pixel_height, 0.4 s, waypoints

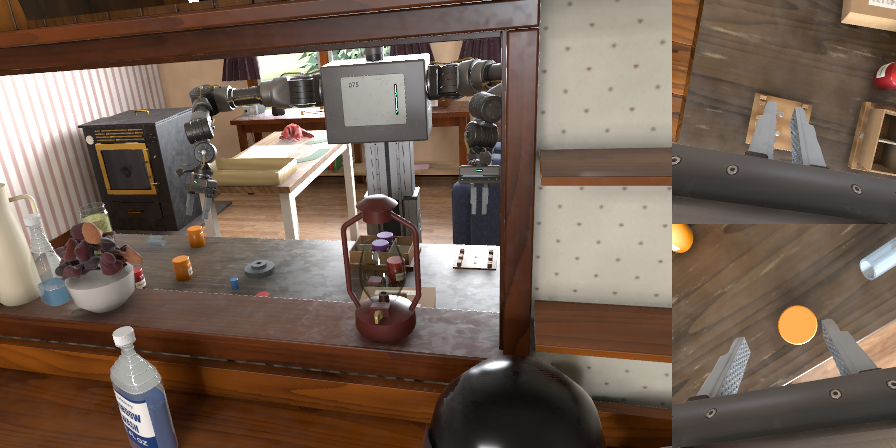R -540 636 1813, -25 92 -31, -79 0 62, 76. L 338 583 1468, -13 90 -42, -96 0 29, 16. Camera 753, -4 37 93, 100 10 0

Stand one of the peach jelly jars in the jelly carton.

R194227066500503500500 L478209171
